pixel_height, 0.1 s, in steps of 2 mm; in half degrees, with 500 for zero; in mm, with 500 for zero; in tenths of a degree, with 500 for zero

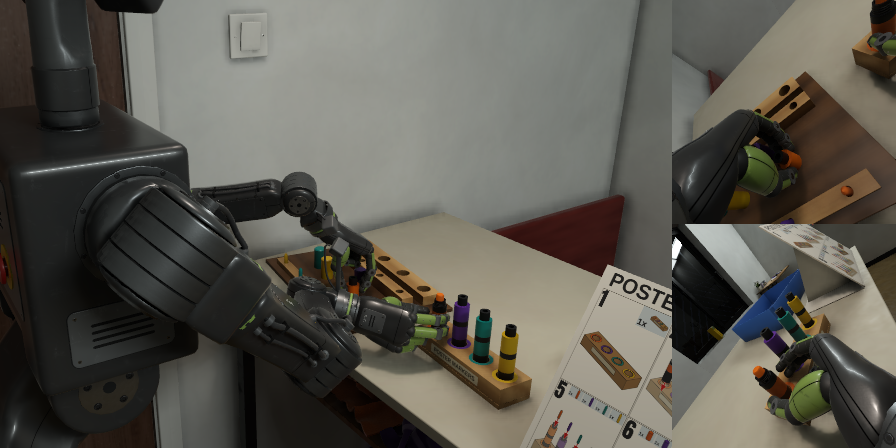R 175 582 1084, 80 28 54, 56 0 -83, 33, tips 15 23 124, 24 70 125, 7 71 125, -10 40 66, -21 39 59. L 43 607 1251, 0 100 0, -92 0 -39, 18, tips 15 -30 124, 24 -62 125, 7 -63 125, -10 -40 59, -21 -40 54. Base. Camera 1405, 1 36 93, 100 -2 0

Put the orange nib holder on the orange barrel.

R434316411500500500501t500500499i500501500m500500500r500500500l500500500 L355274412498487500485t502489497i499506498m500506498r500499498l500500499 B500500500
